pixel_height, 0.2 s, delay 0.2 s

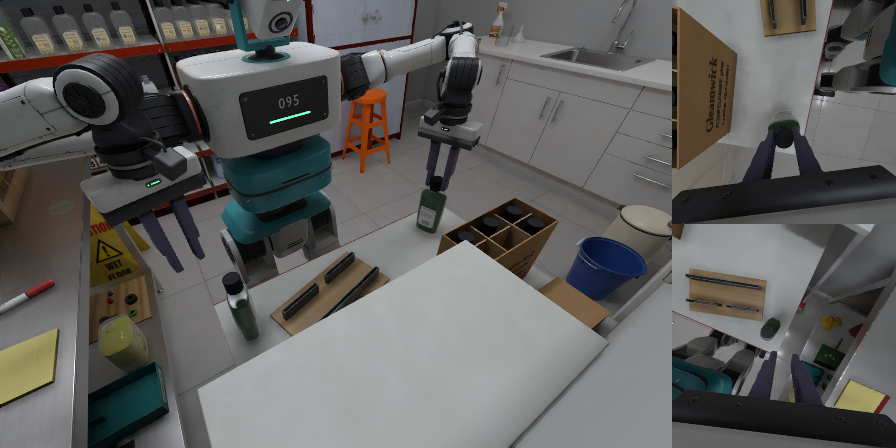R -252 352 335, 0 100 0, -67 0 -74, 26. L 252 429 657, 0 100 0, -77 0 64, 30. Base. Camera 586, -1 65 76, 100 2 0

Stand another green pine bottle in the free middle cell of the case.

L438173183500499500494
